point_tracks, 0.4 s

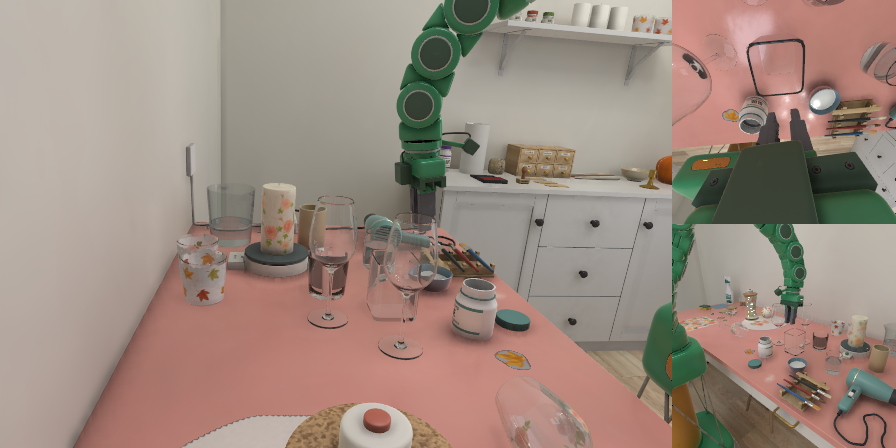R 160 -4 873, 8 94 32, -24 -30 92, 20. Camera 413, 7 -96 -28
0: (420.6, 156.3, 0.834)
1: (426.5, 223.9, 0.855)
2: (417.7, 217.6, 0.892)

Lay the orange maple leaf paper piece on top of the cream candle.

0: (468.3, 153.6, 0.748)
1: (479.4, 226.1, 0.779)
2: (461.4, 219.7, 0.811)
